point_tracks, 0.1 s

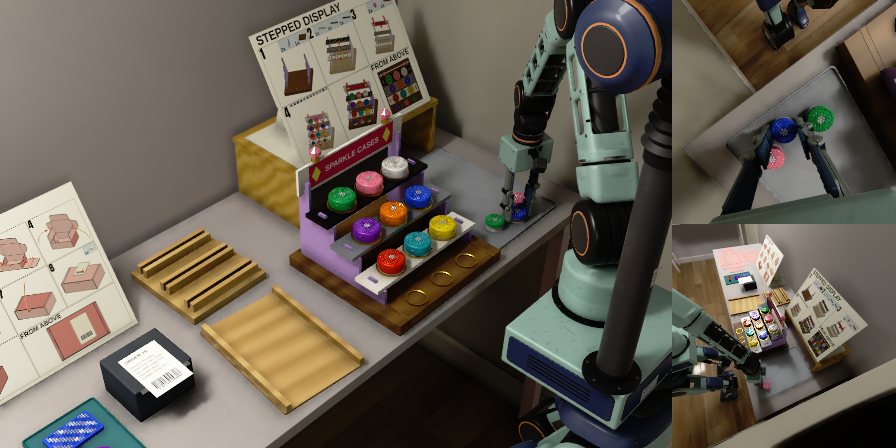R 399 -35 1970, 1 79 61, -91 26 -33, 39. Base. Camera 1206, -1 -79 -61
0: (523.1, 161.6, 1.897)
1: (527.9, 203.9, 1.979)
2: (505.2, 210.7, 1.960)
base: (0.000, 0.000, 0.000)

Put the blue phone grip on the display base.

0: (524.1, 154.0, 1.881)
1: (528.3, 197.0, 1.963)
2: (506.5, 203.6, 1.945)
